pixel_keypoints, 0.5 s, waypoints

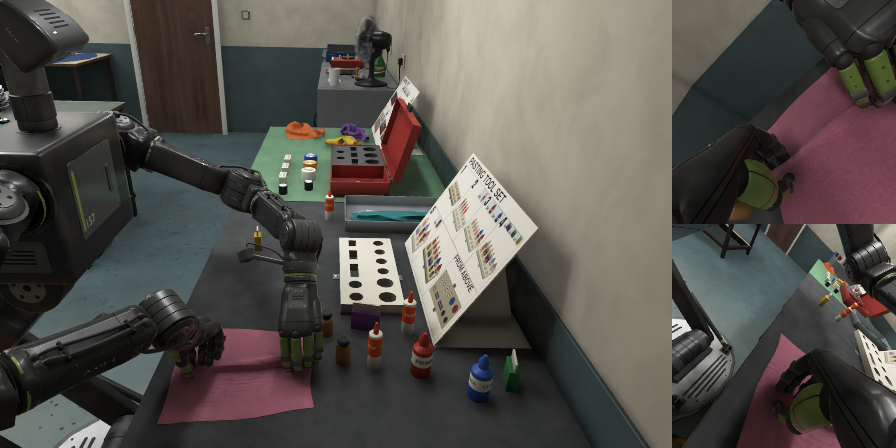R -257 256 843, -1 88 47, -1 -47 88, 14, tips 15 37 123, 21 63 125, 4 68 125, -13 61 121, -28 63 109. L -79 245 872, 1 90 43, -1 -43 90, 13, tips 16 -40 121, 21 -69 125, 4 -67 124, -12 -65 122, -28 -67 109. Base. Camera 620, 2 -90 -44

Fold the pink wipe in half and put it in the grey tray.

R347636496355723503358711489t501508497i500494498m500496499r500499500l500499500 L453616506457688504456703510t500499500i500505499m500502500r500502500l500501500 B500500500
